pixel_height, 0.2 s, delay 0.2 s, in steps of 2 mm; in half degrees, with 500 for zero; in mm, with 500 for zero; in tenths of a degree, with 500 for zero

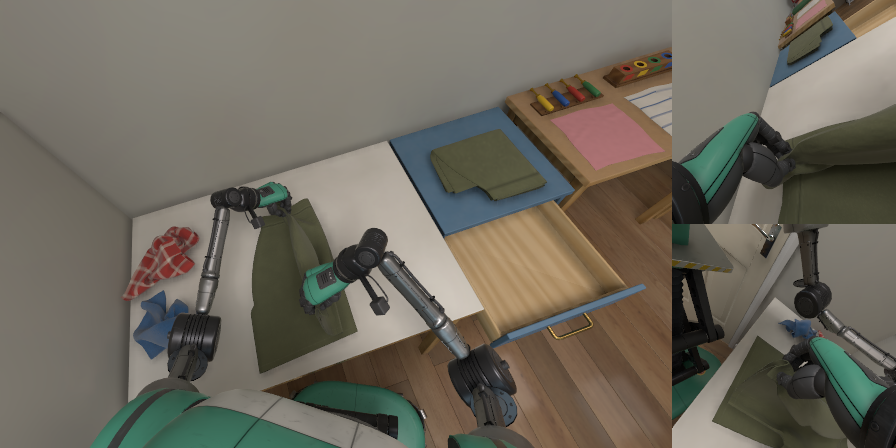R -93 716 214, -8 100 -3, -95 -9 -29, 0, tips 17 50 121, 20 68 124, 4 61 125, -13 61 121, -27 63 109. L -226 808 541, 11 99 9, -75 14 -65, 0, tips 16 -33 123, 21 -47 125, 4 -46 125, -12 -47 122, -27 -49 109. Base. Camera 1714, -8 86 51, 100 9 0

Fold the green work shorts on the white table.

R324304499500500500500t504529481i500482494m500488495r500500500l500500500 L286209453500500500500t505462481i497522488m501511494r500500500l500499500 B500499500
